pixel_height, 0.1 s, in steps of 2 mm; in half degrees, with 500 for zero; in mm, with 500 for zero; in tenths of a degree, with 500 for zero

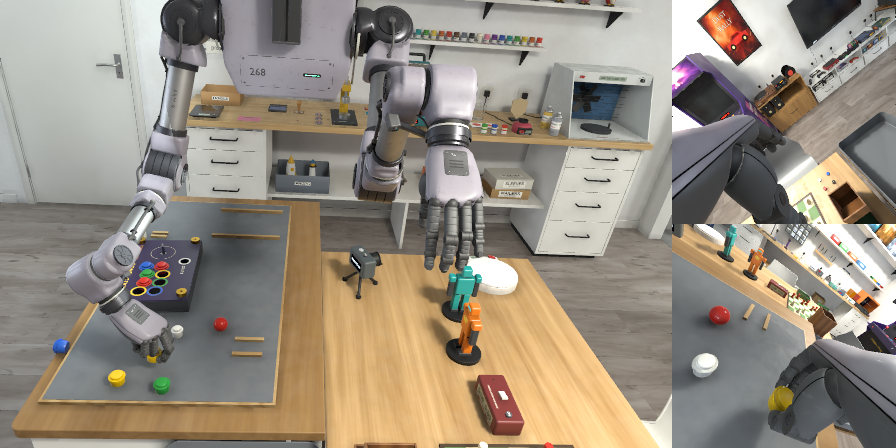R -346 789 795, 0 100 0, 97 0 -23, 23, tips 15 28 124, 22 66 125, 5 66 125, -11 40 61, -27 37 56. L 165 361 618, 0 100 0, -1 0 100, 96, tips 15 12 123, 26 -105 124, 5 -106 125, -16 -106 122, -40 -102 103. Base. Camera 1723, 3 48 87, 100 -7 0

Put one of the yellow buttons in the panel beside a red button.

R154330476500508499485t501512497i499493498m500494498r500500498l500500499 L429239681 B500500500
